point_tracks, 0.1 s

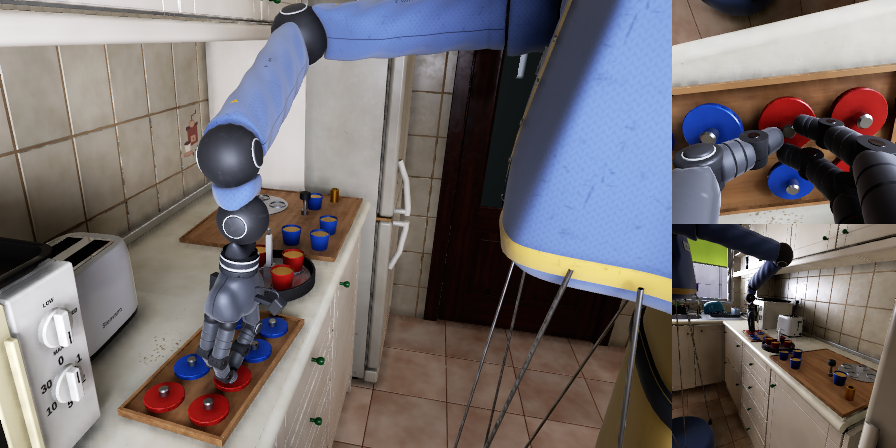R -176 233 798, -15 92 37, -45 27 -85, 0, tips 0 -12 175, 15 18 177, -15 3 175. Base. Camera 1462, 4 -93 -38
0: (235.4, 300.4, 0.753)
1: (234.0, 358.3, 0.806)
2: (226.4, 364.5, 0.789)
3: (0.000, -0.012, 0.175)
4: (0.015, 0.018, 0.177)
5: (-0.015, 0.003, 0.175)
base: (0.000, 0.000, 0.000)

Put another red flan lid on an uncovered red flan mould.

0: (235.1, 296.6, 0.750)
1: (233.7, 354.9, 0.804)
2: (226.2, 361.1, 0.787)
3: (0.000, -0.004, 0.171)
4: (0.015, 0.008, 0.174)
5: (-0.015, 0.002, 0.174)
